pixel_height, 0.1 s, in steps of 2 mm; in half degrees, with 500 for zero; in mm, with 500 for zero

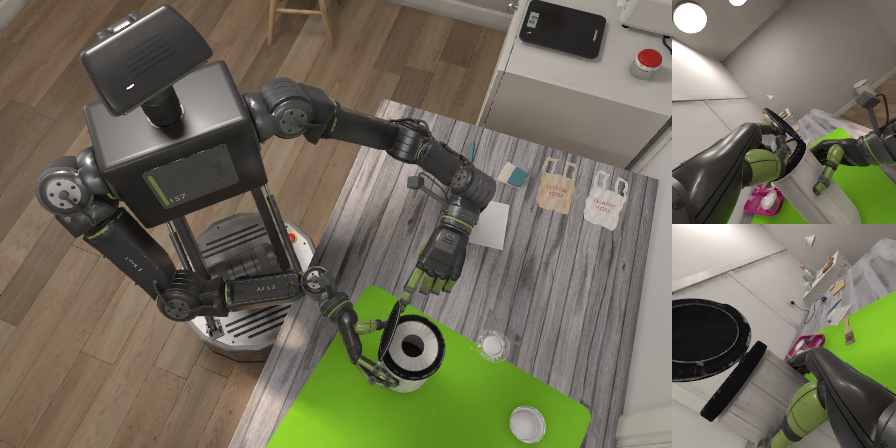R 98 1045 213, 97 0 -26, -26 0 -97, 96, tips 15 -17 121, 21 101 126, 4 100 126, -12 101 122, -28 106 101. L 132 951 308, -25 83 -50, 37 56 74, 0, tips 33 -78 94, 29 -110 122, 5 -40 64, -10 -37 58, -22 -37 55. Camera 1956, -2 90 43, 100 2 0

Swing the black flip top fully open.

R397353455500500500492t500513503i500490503m500491500r500499500l500500500 L404289506498500501500t500500500i500499500m500500500r500500500l500500500
